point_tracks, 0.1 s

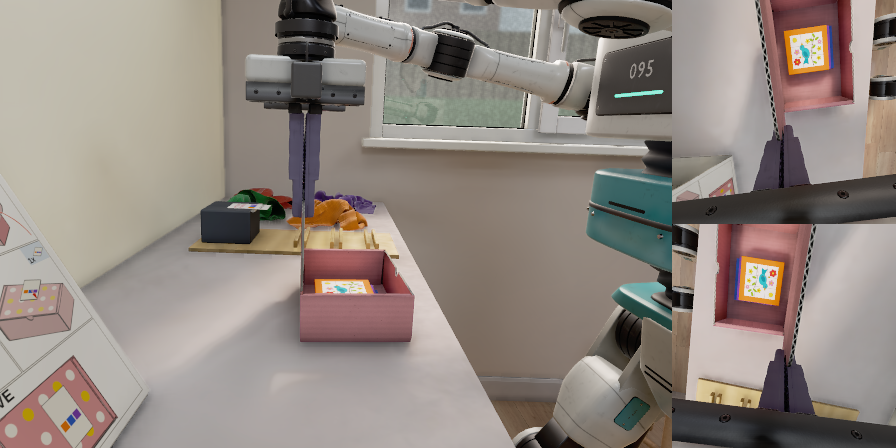R -55 -70 771, -3 97 22, -100 -2 -7, 2. L -39 -22 546, -4 97 22, 100 2 9, 2. Camera 277, 3 -98 -21
0: (303.9, 108.0, 0.745)
1: (308.9, 181.6, 0.772)
2: (296.0, 181.3, 0.770)
10: (304.4, 100.9, 0.520)
11: (311.2, 205.1, 0.547)
12: (293.0, 204.8, 0.545)

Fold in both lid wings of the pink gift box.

0: (304.8, 108.1, 0.745)
1: (309.3, 181.7, 0.771)
2: (297.4, 181.3, 0.771)
10: (305.8, 100.9, 0.520)
11: (311.8, 205.0, 0.548)
12: (295.1, 204.9, 0.544)
